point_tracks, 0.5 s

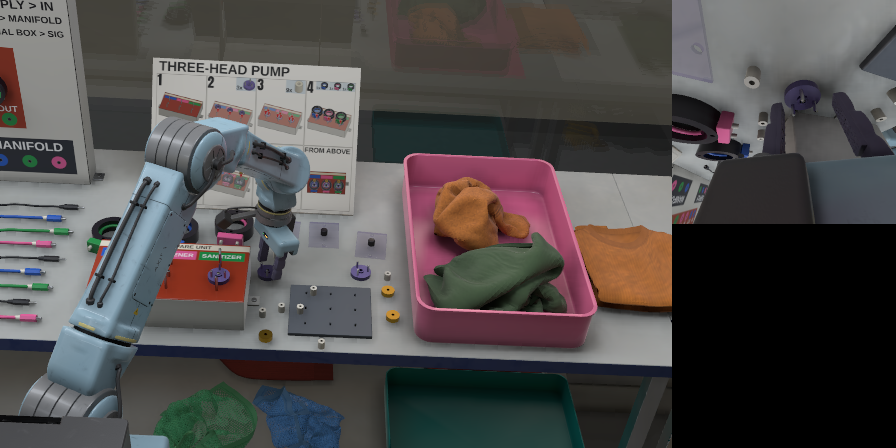R -137 62 1790, -20 82 53, 49 55 -67, 48. Camera 1177, 5 -79 -61
0: (274.0, 203.0, 1.727)
1: (255.4, 245.4, 1.813)
2: (271.3, 266.2, 1.767)

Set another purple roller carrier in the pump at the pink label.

0: (272.7, 208.7, 1.734)
1: (254.2, 250.7, 1.820)
2: (270.0, 271.5, 1.774)
